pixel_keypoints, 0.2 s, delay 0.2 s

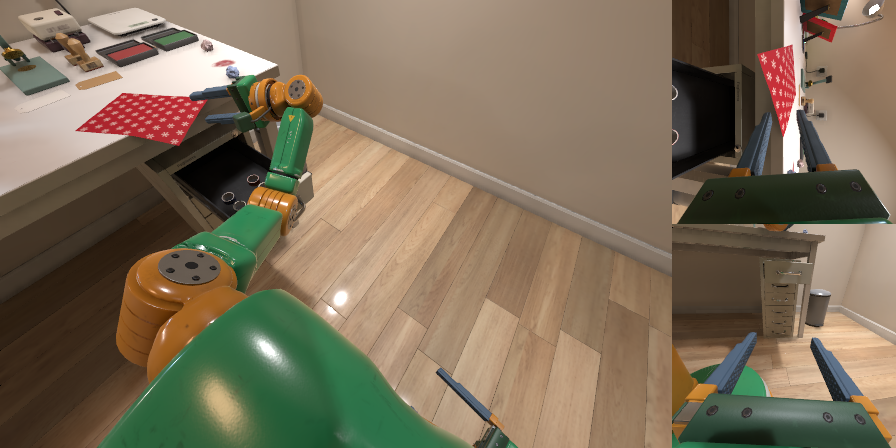R 176 321 443, -66 -53 54, 75 -52 41, 80. L -268 -237 480, -94 -9 34, -22 -60 -77, 36. Camera 1028, 0 -57 -82

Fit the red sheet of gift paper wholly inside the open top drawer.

R656851500 L405332525348316517369359528
